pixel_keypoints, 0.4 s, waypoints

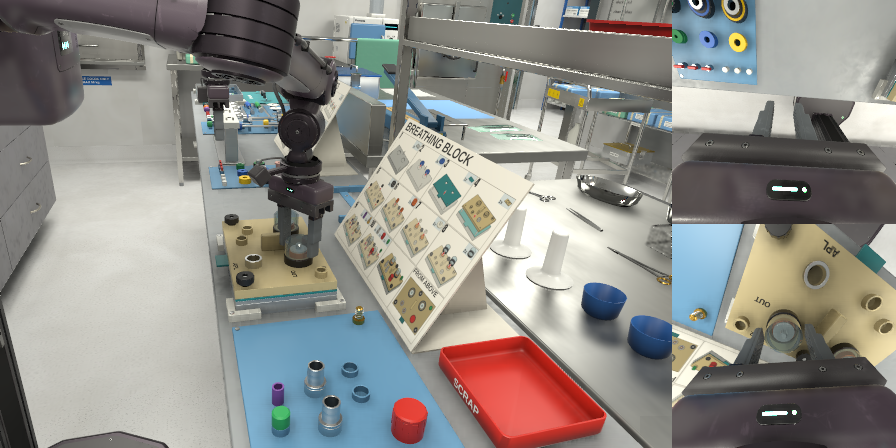R -65 35 870, -6 91 40, -77 -30 57, 57. L -287 -222 1210, -5 91 40, 28 40 -87, 27. Base. Camera 1321, 6 -91 -40

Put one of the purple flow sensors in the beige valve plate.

R464400454481512460444494454 L381289500 B500500500
